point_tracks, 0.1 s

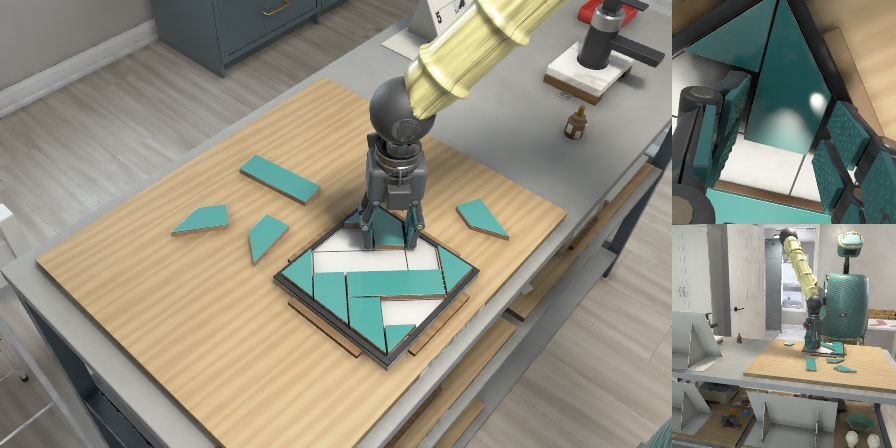R 83 9 1015, -2 68 74, 100 -2 4, 56. Base. Camera 1675, 2 -67 -74
0: (394.7, 172.2, 0.927)
1: (364.0, 229.2, 1.014)
2: (412.5, 228.3, 1.017)
base: (0.000, 0.000, 0.000)

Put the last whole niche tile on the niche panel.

0: (394.6, 168.0, 0.922)
1: (363.8, 225.7, 1.009)
2: (412.5, 224.6, 1.012)
